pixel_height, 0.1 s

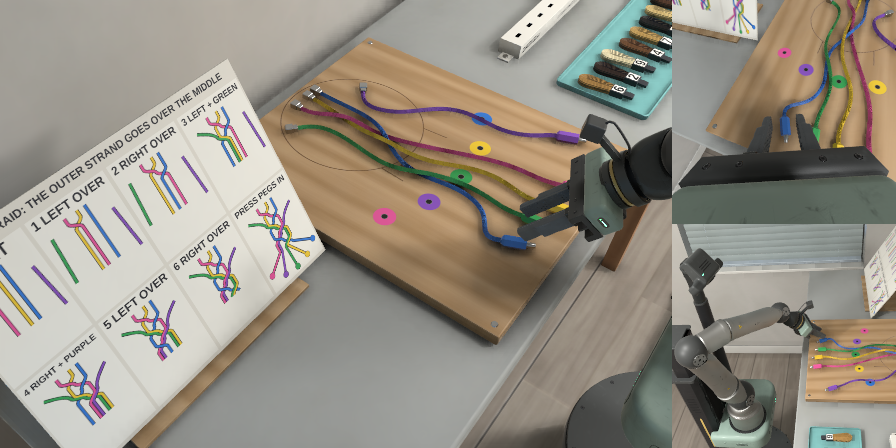R 258 693 620, -68 71 17, 24 0 97, 34. Camera 751, 0 75 66, 100 0 0

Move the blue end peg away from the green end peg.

R527222052500500500500
